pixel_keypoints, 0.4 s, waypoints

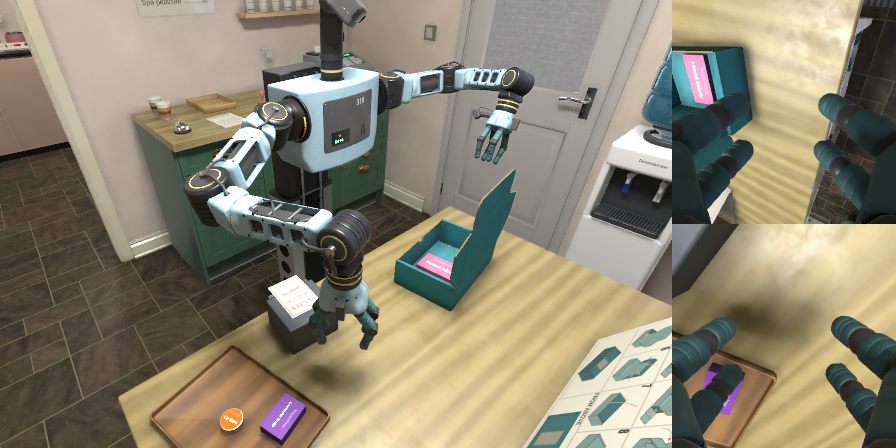R 15 203 690, 1 83 56, 99 7 -13, 61, tips 19 -38 131, 19 38 131, -19 38 131, -19 -38 131. L 454 -201 1111, -29 93 25, 63 -1 77, 43, tips 18 30 131, 19 -30 131, -19 -30 130, -19 30 131. Base. Camera 663, -1 -83 -55

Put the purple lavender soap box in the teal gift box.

R448661380434718410477750371t500500500i500501500m500500500r500500500 L665339500652401497647396503t500500499i500500500m500501500r500500500 B500500500
